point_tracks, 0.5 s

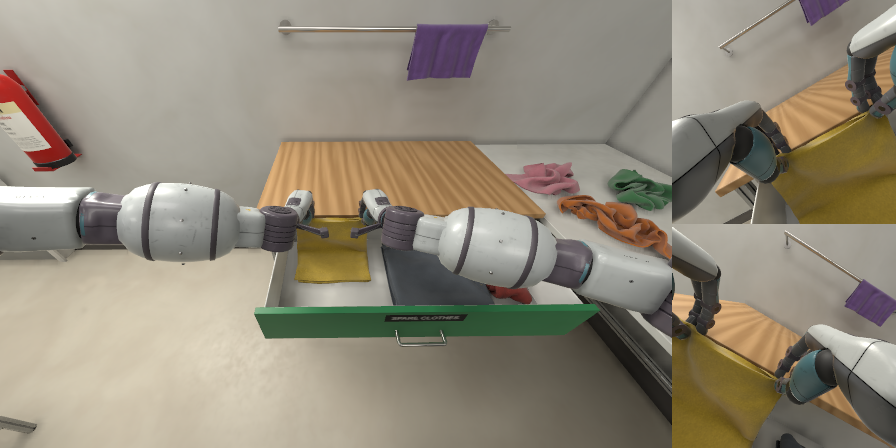R 97 -19 769, -9 37 93, -4 -93 36, 0, tips 26 52 152, 33 71 155, 5 67 154. L -87 -16 765, 8 37 92, -1 93 -37, 1, tips 17 -51 151, 30 -70 154, 6 -73 155. Base. Head 0 42. Camera 672, 0 -74 -67
0: (374.5, 200.0, 0.658)
1: (365.5, 219.9, 0.765)
2: (365.0, 214.2, 0.773)
3: (0.026, 0.052, 0.152)
4: (0.033, 0.071, 0.155)
5: (0.005, 0.067, 0.154)
10: (299.5, 200.7, 0.654)
11: (307.3, 220.9, 0.761)
12: (307.7, 215.0, 0.769)
13: (0.017, -0.051, 0.151)
14: (0.030, -0.070, 0.154)
15: (0.006, -0.073, 0.155)
base: (0.000, 0.000, 0.000)
head: (0.001, 0.731)

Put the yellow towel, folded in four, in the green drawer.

0: (372.7, 210.0, 0.667)
1: (364.0, 227.4, 0.776)
2: (363.6, 221.6, 0.783)
3: (0.026, 0.079, 0.140)
4: (0.029, 0.048, 0.146)
5: (0.006, 0.059, 0.150)
10: (298.3, 210.2, 0.665)
11: (306.5, 227.9, 0.774)
12: (306.8, 222.0, 0.781)
13: (0.025, -0.078, 0.139)
14: (0.029, -0.052, 0.146)
15: (0.006, -0.061, 0.150)
head: (0.001, 0.729)
